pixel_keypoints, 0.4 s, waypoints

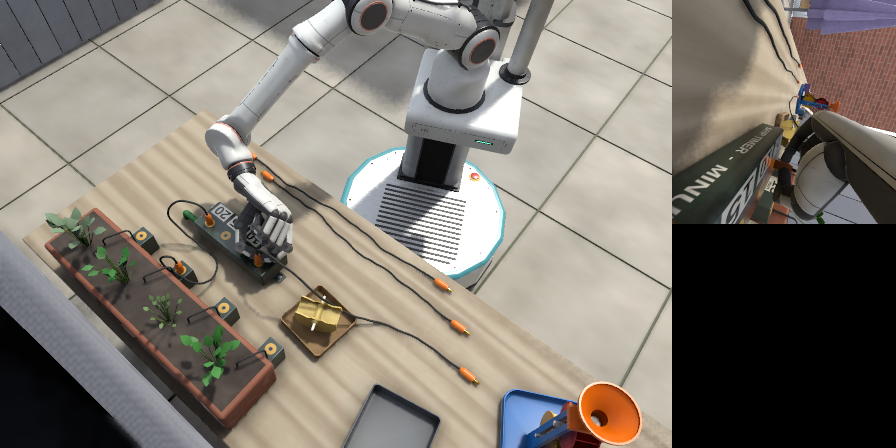R -177 86 1162, -24 97 -6, 96 24 -13, 0, tips 22 51 154, 26 80 157, 9 64 89, -14 62 79, -31 59 72. Base. Camera 1086, 1 -55 -83

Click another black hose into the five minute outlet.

R434478500415552501426557501t506526486i505475484m500500500r500500500l501500500 B500500500
